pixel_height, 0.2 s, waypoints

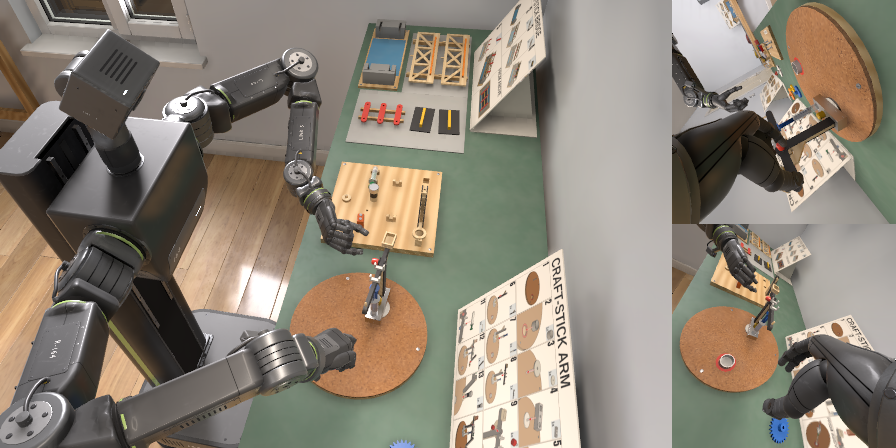R -52 817 376, 0 100 0, 71 0 70, 47, tips 13 10 104, 20 69 106, 5 69 105, -9 34 55, -18 33 50. L 9 894 692, 92 28 -26, 26 2 96, 25, tips 12 -13 105, 13 -65 106, 5 -37 63, -9 -34 55, -18 -33 50. Base. Camera 1014, -4 77 64, 100 5 0

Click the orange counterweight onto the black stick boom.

R329362198500500500501t500500500i500500500r500500500l500500500 L360232112507495526500m500501499r500500500l501500499 B500499500
